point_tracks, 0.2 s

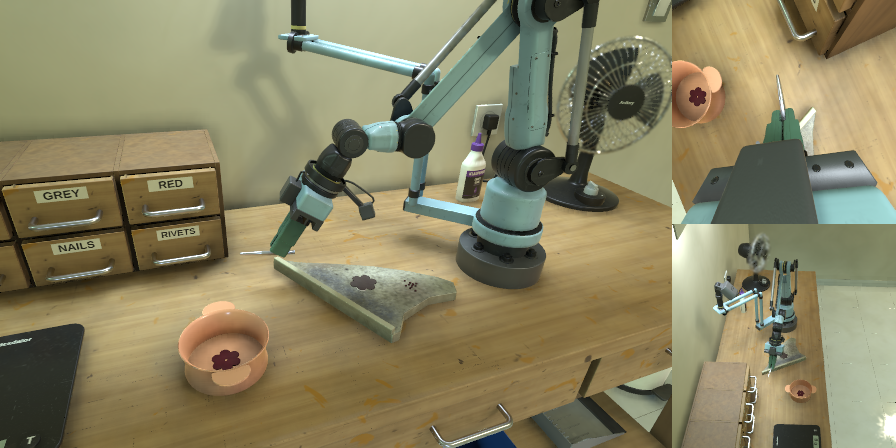R -93 36 720, -53 77 36, -11 -48 87, 6. Camera 456, 4 -88 -47
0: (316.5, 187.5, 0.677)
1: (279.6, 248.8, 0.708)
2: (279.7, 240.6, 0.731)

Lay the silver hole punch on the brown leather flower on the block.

0: (350.9, 191.9, 0.667)
1: (311.1, 251.2, 0.705)
2: (311.8, 243.8, 0.726)
